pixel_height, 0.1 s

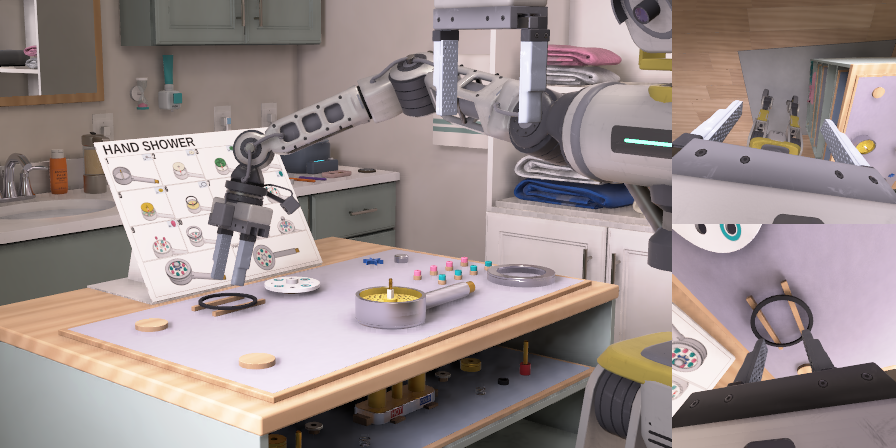R -177 379 1645, -21 96 -17, 63 0 -78, 49. L 144 65 999, 0 100 0, -54 0 84, 110. Base. Camera 442, 0 18 98, 100 0 0

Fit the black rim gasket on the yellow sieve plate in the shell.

R227278057 L485106377 B500500500
